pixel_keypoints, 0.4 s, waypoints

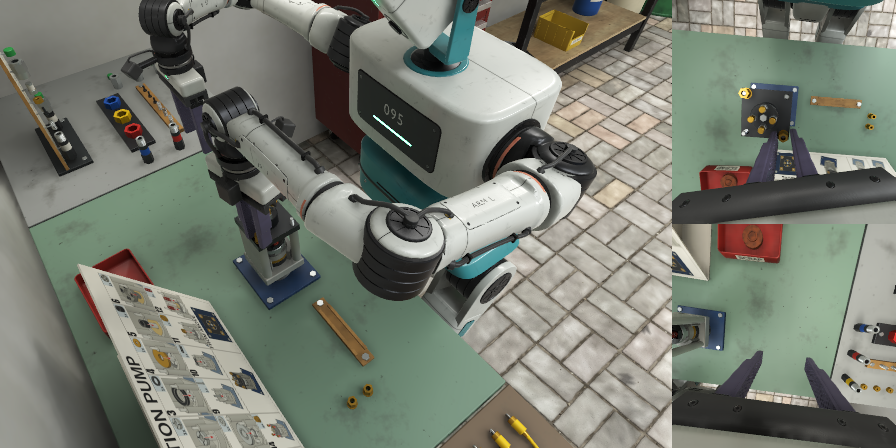R -298 -189 986, 1 65 76, -60 -60 52, 77. L -139 20 815, 1 65 76, 77 48 -43, 23. Base. Camera 815, -1 -65 -76

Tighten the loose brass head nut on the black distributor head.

R348296500 L411444500434511515410519485 B500500500
